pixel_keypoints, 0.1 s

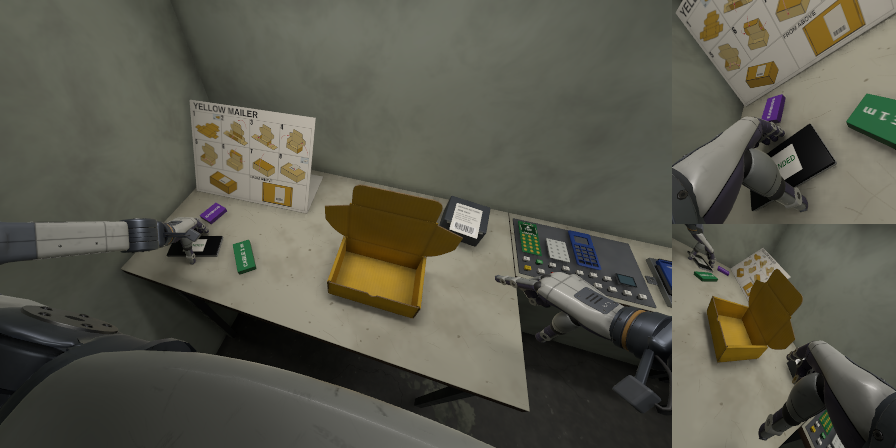R 348 155 490, -12 41 90, -44 -84 33, 72, tips 15 -12 123, 15 105 124, 7 44 74, -10 40 66, -22 39 59. L -418 62 788, 0 61 79, 0 79 -61, 95, tips 15 8 124, 21 -102 125, 4 -101 125, -13 -102 121, -27 -100 105. Head 18 52. Camera 1532, 0 -62 -79

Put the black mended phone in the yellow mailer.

R743604502697653503667589500t501501500i500500500m500500500r500500500l501500500 L344493503357553505368509499t500497500i500503500m500503500r500503500l500502501
